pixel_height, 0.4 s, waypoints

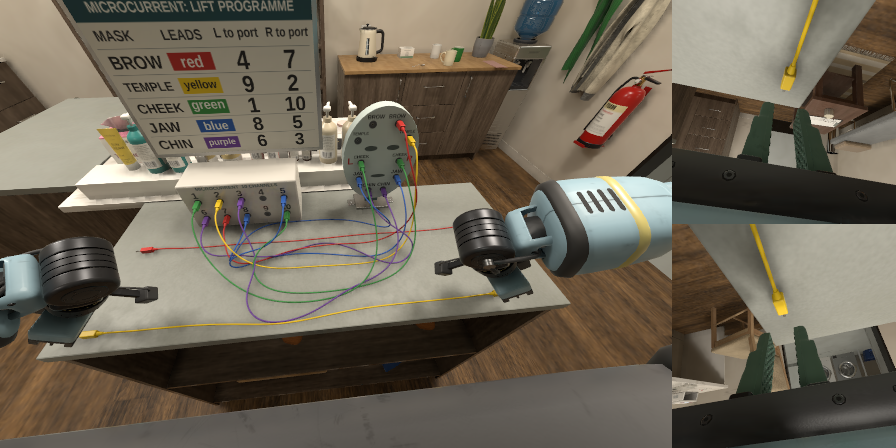R 352 429 237, 64 77 7, -10 -1 99, 21. L -475 430 152, -64 77 -7, 10 -1 -99, 21. Base. Camera 485, 0 73 68, 100 0 0

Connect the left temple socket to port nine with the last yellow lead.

R499289020 L087331019501500500500 B500500500
